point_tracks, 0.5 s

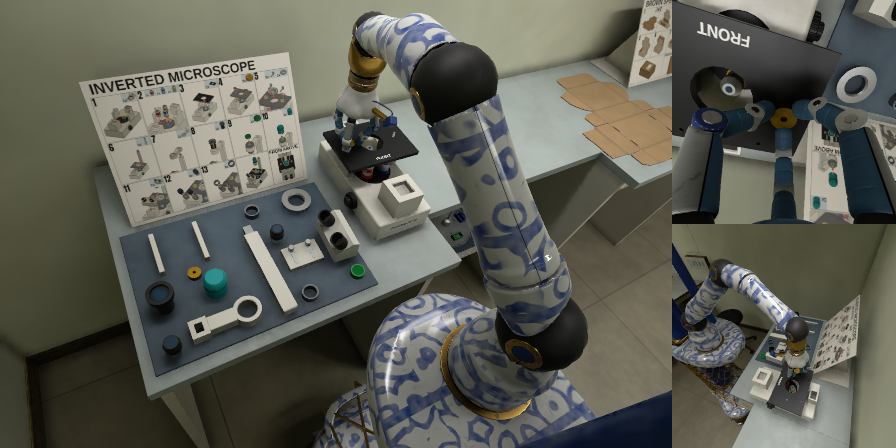R 31 -188 925, -14 61 78, -97 9 -25, 20, tips 0 -18 145, 16 8 145, -16 9 145. Base. Camera 754, 14 -61 -78
0: (358.5, 95.7, 0.831)
1: (357.1, 140.4, 0.930)
2: (340.3, 141.1, 0.920)
3: (0.000, -0.018, 0.145)
4: (0.016, 0.008, 0.145)
5: (-0.016, 0.009, 0.145)
base: (0.000, 0.000, 0.000)

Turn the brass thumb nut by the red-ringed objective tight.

0: (358.3, 95.5, 0.830)
1: (352.2, 143.9, 0.918)
2: (345.4, 137.5, 0.929)
3: (0.000, -0.008, 0.140)
4: (0.000, 0.000, 0.137)
5: (0.000, 0.000, 0.137)
